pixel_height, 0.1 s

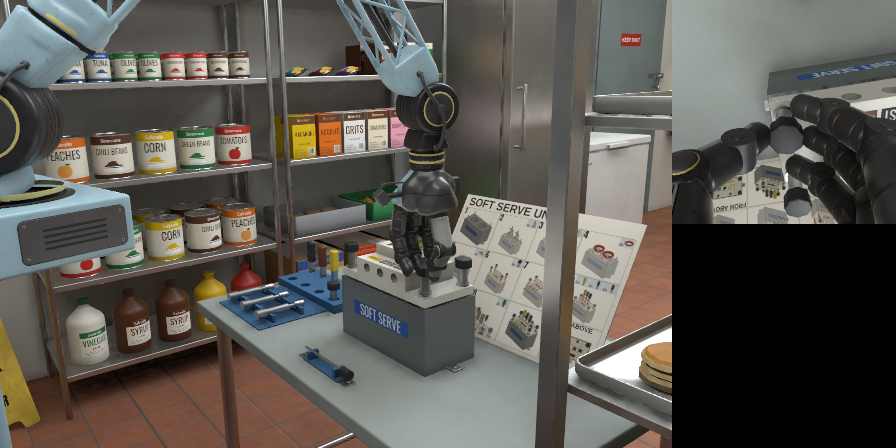R 150 321 1007, 1 100 7, -39 -6 92, 25, tips 0 -23 176, 30 13 176, 0 25 179, -30 13 176. Base. Camera 527, -1 23 97, 100 3 0

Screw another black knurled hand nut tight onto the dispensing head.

R425263207500555500485t500507498i500503501m500486496r500503501 B500500500
